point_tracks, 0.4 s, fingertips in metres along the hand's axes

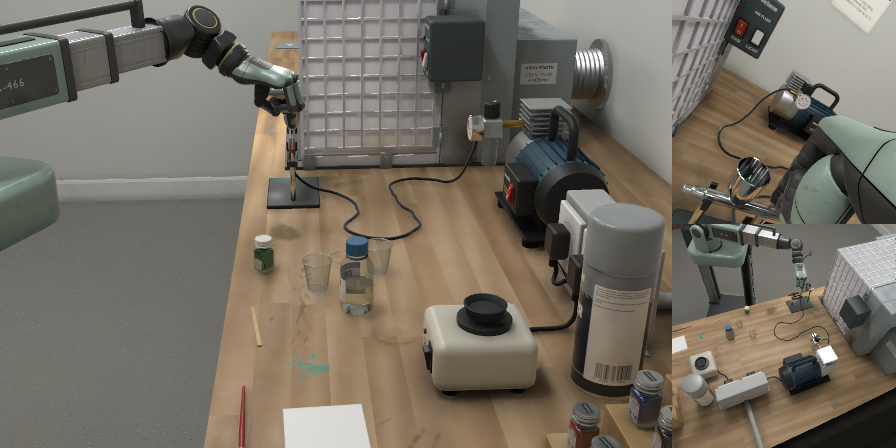R -86 -189 1525, 28 89 37, 94 -17 -31, 0, tips 21 44 80, 17 48 125, 6 43 75, -10 40 66. Camera 1442, -1 -92 -39
0: (268.8, 59.2, 1.481)
1: (283.7, 122.3, 1.529)
2: (293.6, 120.1, 1.522)
3 thumb: (0.021, 0.044, 0.080)
4 index: (0.017, 0.048, 0.125)
5 middle: (0.006, 0.043, 0.075)
6 ring: (-0.010, 0.040, 0.066)

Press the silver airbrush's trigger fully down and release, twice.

0: (269.2, 55.4, 1.479)
1: (283.5, 118.9, 1.526)
2: (293.5, 116.8, 1.520)
3 thumb: (0.021, 0.045, 0.080)
